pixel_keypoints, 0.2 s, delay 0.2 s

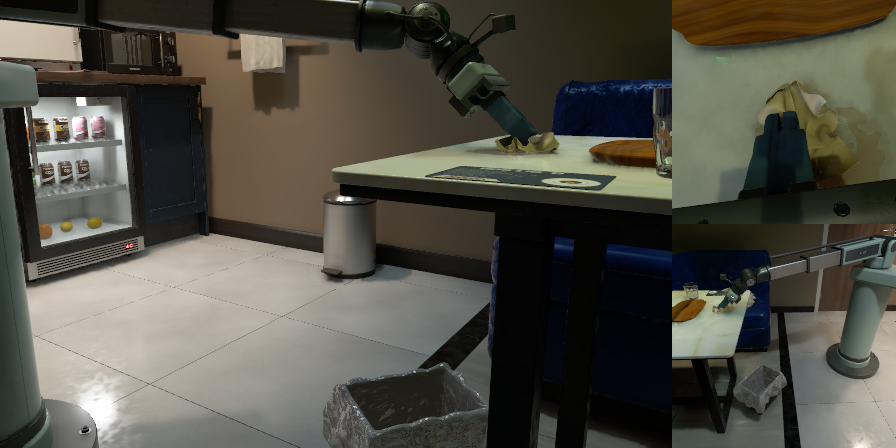R 274 -131 804, 62 76 -21, -52 19 -83, 2. Camera 797, 0 -97 -22

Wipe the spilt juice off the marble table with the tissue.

R615279520671363522666364518
